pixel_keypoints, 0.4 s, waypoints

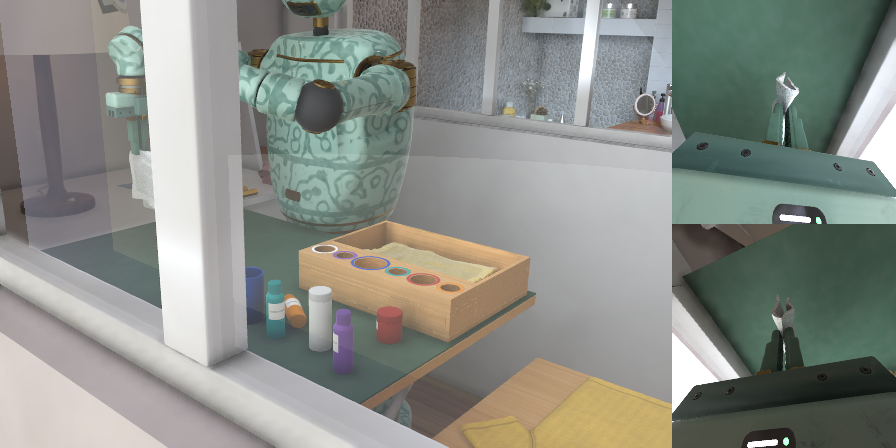R -425 -162 1495, -1 96 30, 74 -19 64, 6. L -298 -118 1361, -1 95 30, -75 19 -63, 6. Base. Camera 517, 1 -95 -30

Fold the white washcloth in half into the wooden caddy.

R313300497311386496324383498 L358316495355409494369406496 B500500500
